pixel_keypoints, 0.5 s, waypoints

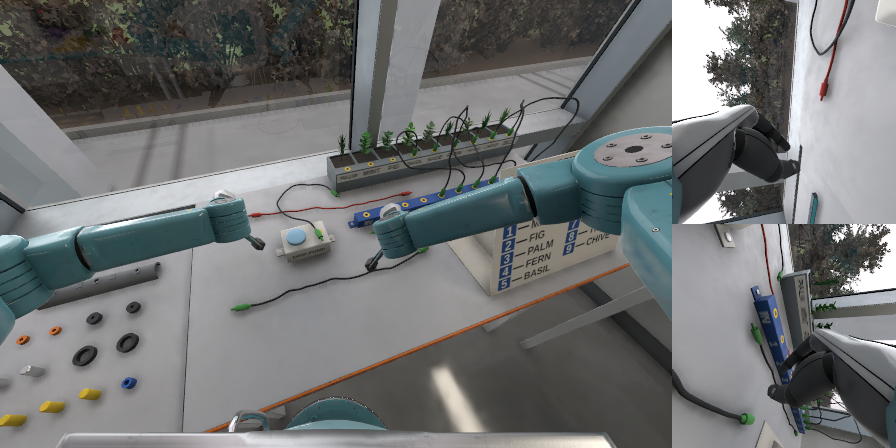R 179 14 632, 58 35 74, -28 -77 58, 10, tips 15 29 124, 15 65 126, 7 43 74. L -312 -12 610, -67 40 62, 2 85 -53, 9, tips 15 -29 125, 15 -64 125, 7 -43 74. Base. Head 0 50. Camera 552, 0 -64 -77

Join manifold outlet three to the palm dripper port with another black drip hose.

R540488531566512524562502516t500499500i500501500m500500499 L413483557389522538393504546t500500500i500499500m500500500 B500500500
